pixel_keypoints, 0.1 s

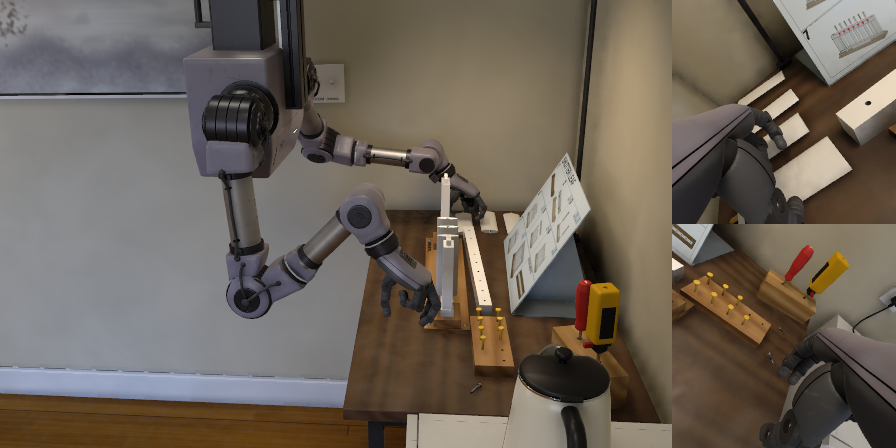R 132 170 1429, -11 93 35, 98 16 -14, 54, tips 15 12 124, 24 81 126, 5 81 125, -11 40 66, -27 38 59. L 380 -15 2216, 3 93 37, -99 -1 12, 36, tips 16 -12 113, 24 -81 114, 5 -44 74, -11 -40 66, -27 -38 59. Base. Camera 853, -3 -93 -37

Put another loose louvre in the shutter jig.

R577546500551627500586637500t500500500i500500500m500500500r500500499l500500500 L628441503616499503638499503t499500500i500500501m500500500r500500500l500500499
